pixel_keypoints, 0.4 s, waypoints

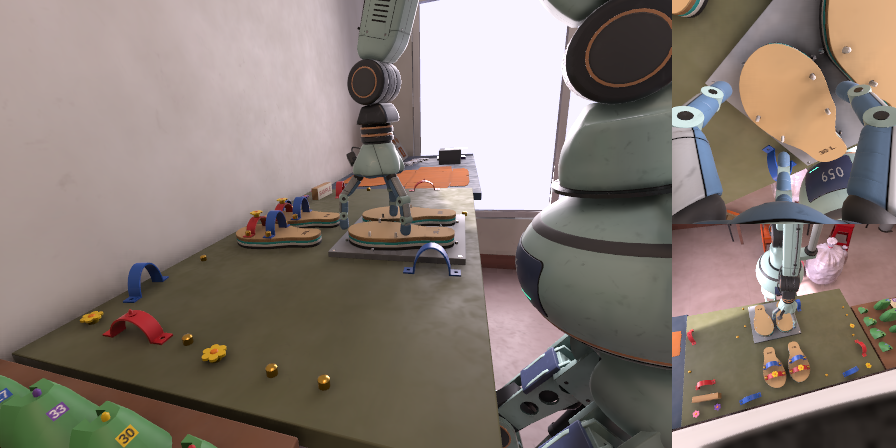R 88 -8 671, 8 95 29, 100 -8 -2, 126, tips 0 -71 147, 61 35 146, -62 35 146. Base. Camera 254, -8 -95 -29

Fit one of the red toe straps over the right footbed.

R529396468502494470563486472t500512500i486492500m514492500 B500500500
